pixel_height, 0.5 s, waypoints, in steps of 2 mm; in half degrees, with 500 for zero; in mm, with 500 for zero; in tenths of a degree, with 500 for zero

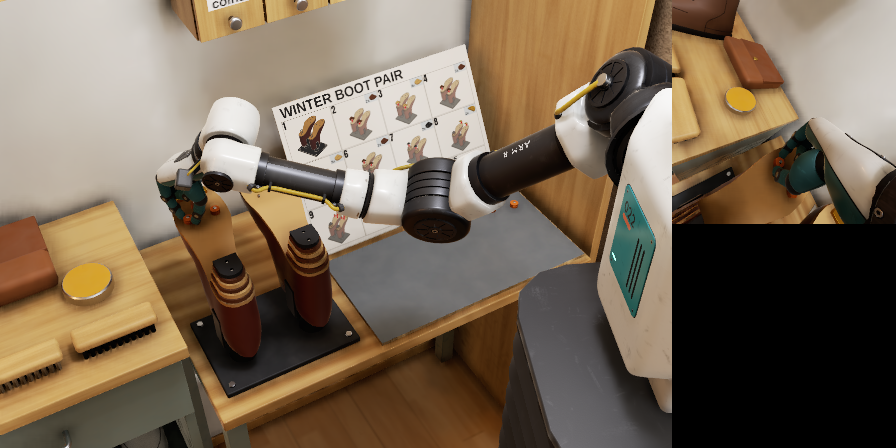R -281 924 1029, 0 100 0, -89 0 46, 5, tips 15 33 124, 16 61 124, 6 44 67, -10 41 59, -22 40 54. Base. Camera 1912, -3 68 73, 100 4 0

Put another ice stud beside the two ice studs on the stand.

R187214494500500500504t500496500i500502500m500500502r500500502l500500502
